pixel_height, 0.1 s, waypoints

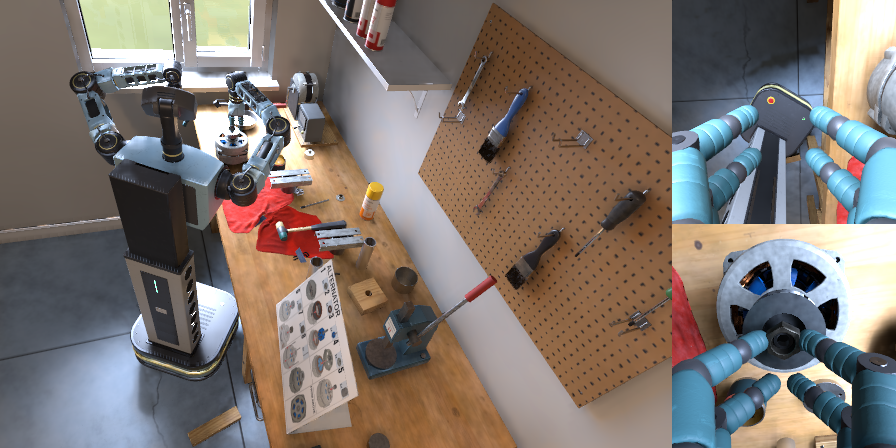R -229 1115 1537, 0 100 0, -22 0 97, 19, tips 18 -18 131, 19 17 131, -19 10 128, -19 -10 128. L -456 1081 1471, -1 100 2, 96 0 29, 36, tips 19 26 131, 19 -26 131, -19 -26 131, -19 25 131. Base. Camera 1281, 14 72 68, 98 -19 0

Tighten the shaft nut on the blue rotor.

R235127166499553501485t500505498i500491497m500499500r500501500 L177120200500501500499i500500500m500500500r500498500 B500500500
